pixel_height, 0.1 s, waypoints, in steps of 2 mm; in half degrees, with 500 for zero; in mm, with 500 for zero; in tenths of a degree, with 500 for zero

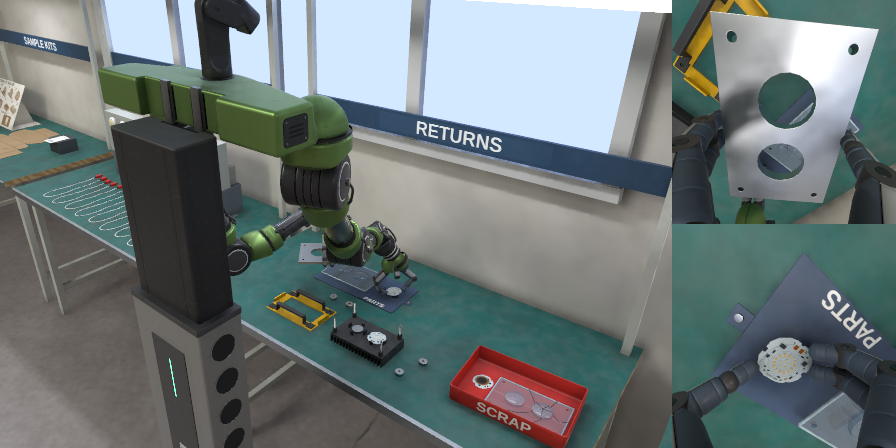R 195 1063 1575, 1 100 0, -100 1 -10, 47, tips 0 -33 129, 12 32 130, -12 32 131. L -26 930 1621, 1 100 -1, 1 1 100, 121, tips 0 69 146, 12 -69 147, -12 -69 147. Base. Camera 1862, 0 45 89, 100 0 0

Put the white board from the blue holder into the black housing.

R393291400500500500491t500502500i500496500m500496500 L328251466500501500485t500476504i500523504m500520504 B501500500
